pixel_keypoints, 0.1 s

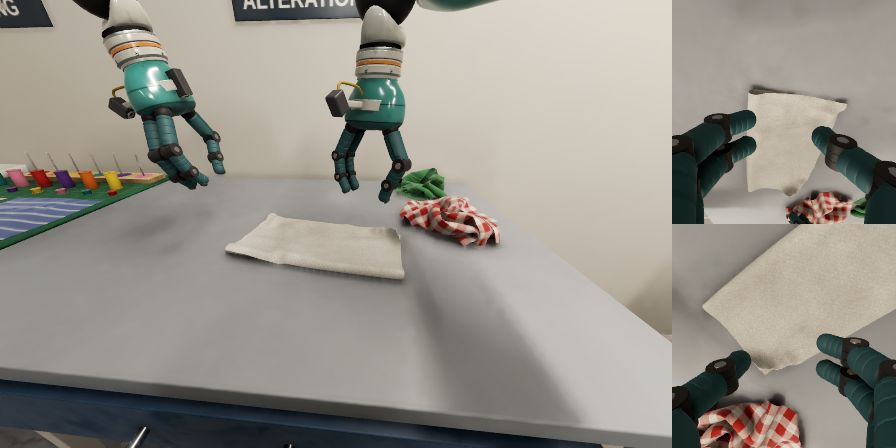R 49 -60 363, -4 89 45, -71 -34 61, 51, tips 0 -35 146, 12 33 147, -12 34 147. L -212 -86 366, 28 84 46, 13 -51 85, 43, tips 0 31 146, 12 -30 147, -12 -30 146. Base. Head 6 29. Camera 991, 0 -88 -48

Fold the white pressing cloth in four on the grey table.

R522323499538456509498441496t500500500i500500500m500500500 L303295459369412464345430472t500500500i500500500m500500500 B500500500 E500499
